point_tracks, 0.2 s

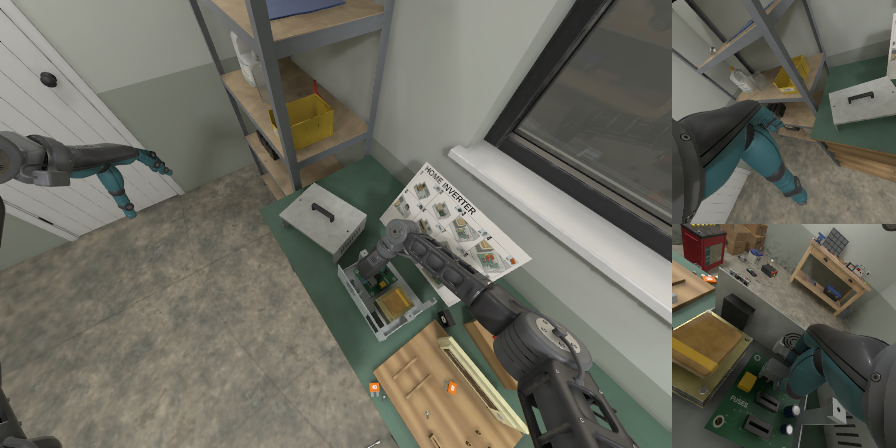R 115 182 767, 4 52 86, -84 48 -25, 6, tips 15 32 124, 15 62 125, 7 44 63, -10 42 56. L -393 -70 469, 0 52 86, -20 84 -51, 96, tips 15 12 123, 21 -106 124, 4 -106 125, -13 -107 122. Base. Head 11 59. Camera 827, 0 -52 -86
0: (372.3, 263.7, 0.664)
1: (371.7, 274.3, 0.770)
2: (365.6, 278.3, 0.764)
3: (0.015, 0.032, 0.124)
4: (0.015, 0.062, 0.125)
5: (0.007, 0.044, 0.063)
6: (-0.010, 0.042, 0.056)
10: (95.0, 142.1, 0.367)
11: (129.2, 211.9, 0.440)
12: (163.8, 169.5, 0.499)
13: (0.015, 0.012, 0.123)
14: (0.021, -0.106, 0.124)
15: (0.004, -0.106, 0.125)
16: (-0.013, -0.107, 0.122)
base: (0.000, 0.000, 0.000)
head: (0.199, 1.028)

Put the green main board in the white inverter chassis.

0: (372.4, 263.6, 0.668)
1: (371.1, 274.7, 0.774)
2: (366.4, 277.8, 0.769)
3: (0.020, 0.071, 0.104)
4: (0.023, 0.026, 0.105)
5: (0.006, 0.044, 0.063)
6: (-0.010, 0.041, 0.057)
10: (95.1, 142.1, 0.367)
11: (129.2, 211.9, 0.440)
12: (163.8, 169.5, 0.499)
head: (0.200, 1.028)
